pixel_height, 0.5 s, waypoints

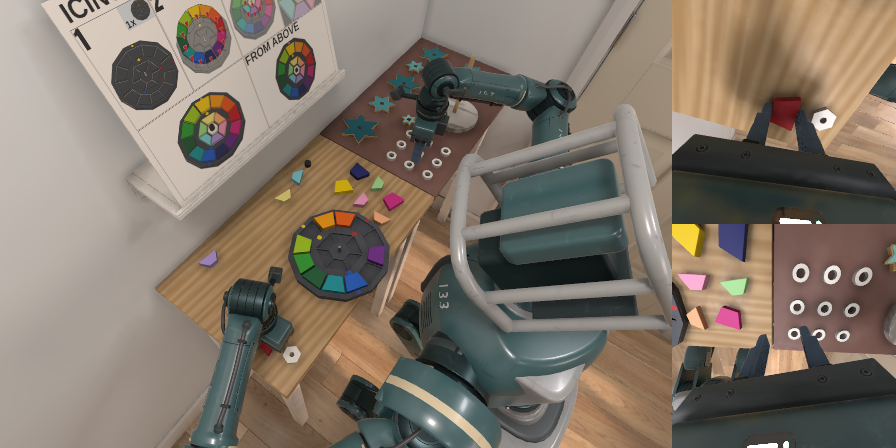R 218 722 684, -1 100 0, 34 0 94, 43. L -121 799 238, 0 100 1, 87 1 -49, 33. Base. Camera 819, 2 84 54, 100 -2 0

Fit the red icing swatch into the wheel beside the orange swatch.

R418149097 L269333035500496500497
